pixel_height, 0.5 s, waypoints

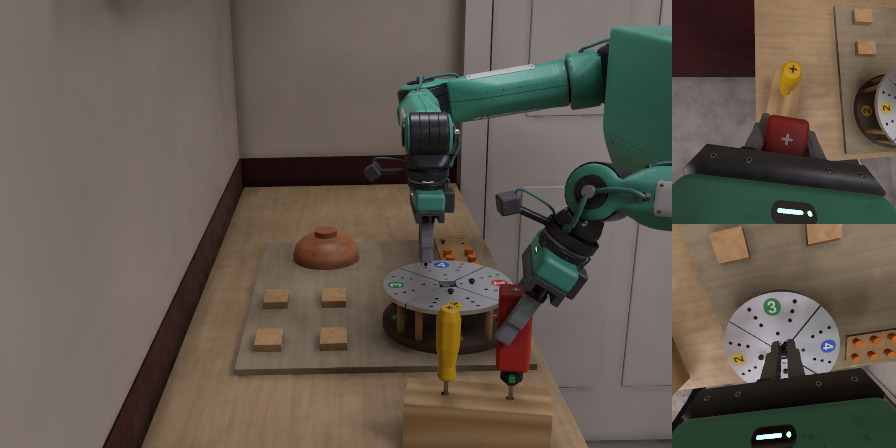R 142 494 1284, 0 100 0, 0 0 100, 10. L 208 459 934, -49 87 9, 19 0 98, 42. Base. Camera 635, -1 32 95, 100 2 0

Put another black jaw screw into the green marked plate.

R422262128499500501490 L505323176500500500490 B500500500
